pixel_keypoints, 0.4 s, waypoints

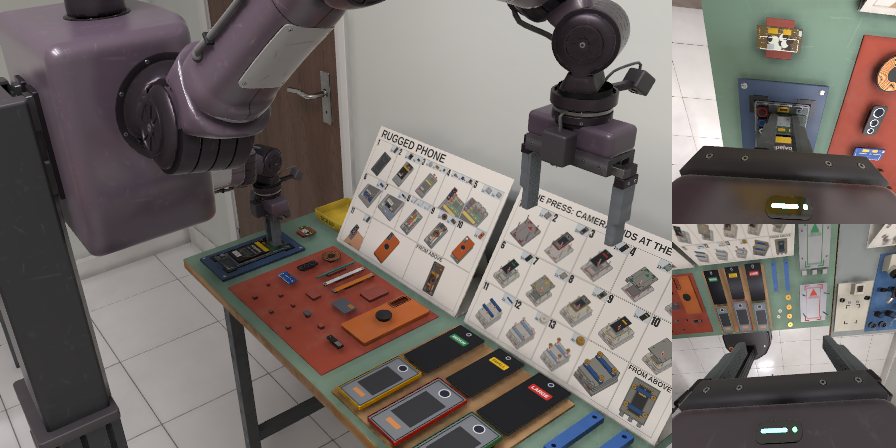R 275 -11 811, 5 88 47, 57 36 -74, 110. L -152 36 1683, 6 88 47, 57 36 -74, 19. Base. Camera 838, -6 -88 -47

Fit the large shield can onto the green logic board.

R742340501689458501779516501 L432462502440531503434524499 B500500500
